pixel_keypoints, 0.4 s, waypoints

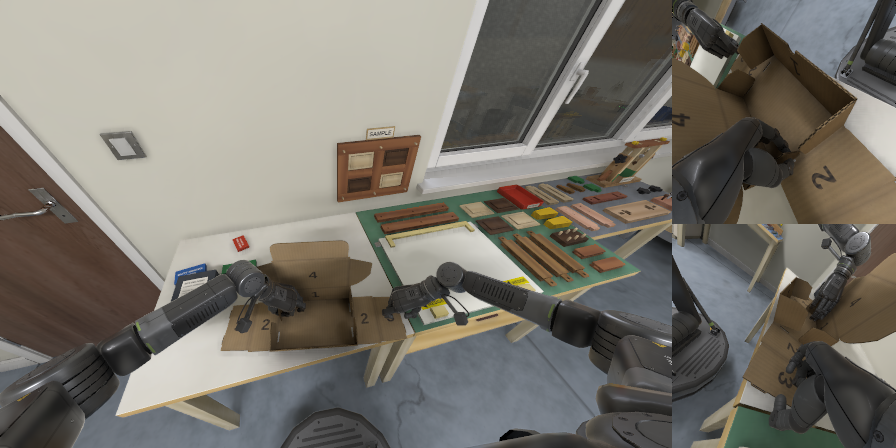R 194 295 706, -10 74 66, -99 -3 -12, 21, tips 16 22 106, 17 72 108, 7 44 75, -10 40 66, -22 39 60. L -175 276 703, -29 59 75, -96 -17 -23, 24, tips 18 -43 122, 22 -56 121, 4 -107 124, -12 -107 122, -27 -103 103. Base. Camera 708, 0 -74 -67

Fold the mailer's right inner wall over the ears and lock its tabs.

R572608500567638501552638499t500500500i500500500m500500500r500500500l500500500 L448614511439633509447634504t494481490i498512494m507507504r500500500l500499500 B500500500
